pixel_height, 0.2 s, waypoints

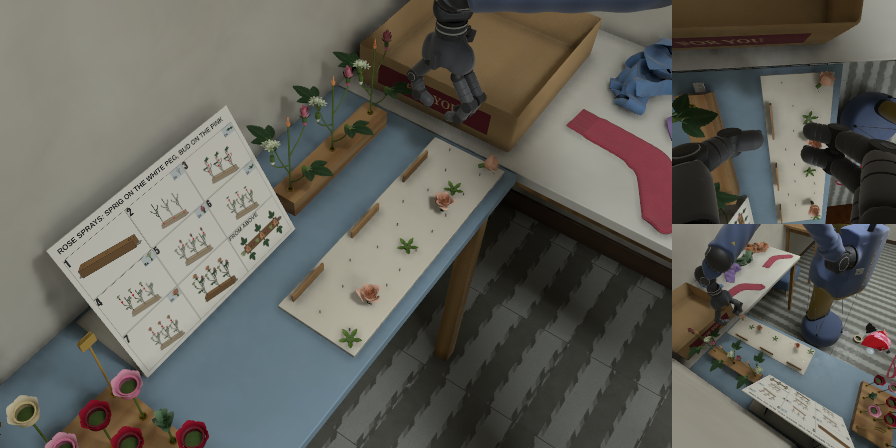R 213 1017 1100, 0 99 -12, 72 -8 -69, 44, tips 0 -35 160, 15 31 159, -15 31 159. Base. Camera 1183, 0 78 62, 100 0 0

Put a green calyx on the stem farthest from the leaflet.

R447131130504492500499t500501499i500502501m500501501 B500500500
